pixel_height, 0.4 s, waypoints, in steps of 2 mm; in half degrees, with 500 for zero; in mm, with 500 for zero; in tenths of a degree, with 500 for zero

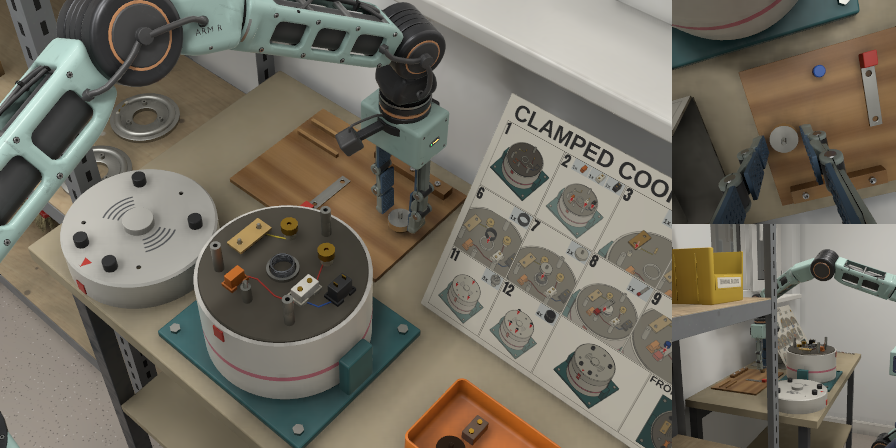R 69 983 886, 0 100 0, -74 0 68, 42. Base. Camera 1754, -1 75 66, 100 2 0

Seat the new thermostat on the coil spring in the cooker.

R400210382 B500500500
